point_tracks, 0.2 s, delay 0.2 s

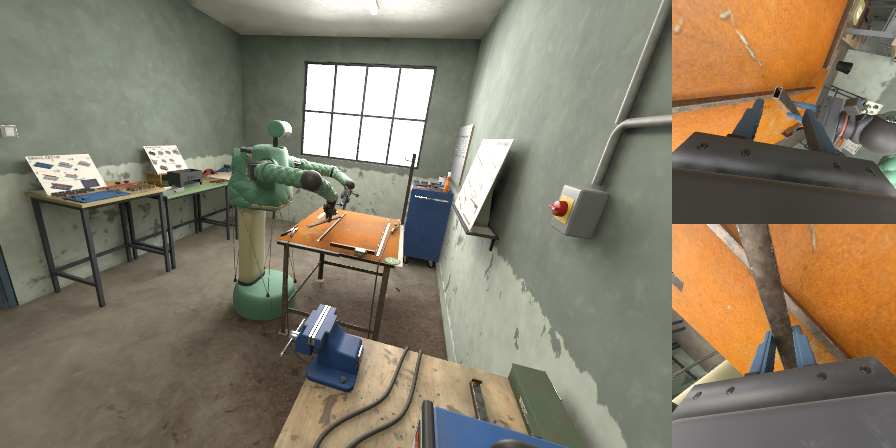R -59 -33 2126, -15 78 61, 58 57 -58, 25. L 59 -140 2219, -26 87 -43, -12 -47 -87, 55. Base. Camera 736, 9 -94 -32
0: (329.4, 205.8, 2.053)
1: (325.5, 217.0, 2.139)
2: (328.8, 220.4, 2.113)
10: (346.1, 192.9, 2.270)
11: (342.0, 202.8, 2.186)
12: (342.9, 207.8, 2.251)
base: (0.000, 0.000, 0.000)

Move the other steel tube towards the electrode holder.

0: (334.2, 205.8, 2.053)
1: (332.0, 216.3, 2.146)
2: (332.9, 218.2, 2.134)
10: (346.1, 192.9, 2.271)
11: (342.0, 202.8, 2.186)
12: (342.9, 207.8, 2.252)
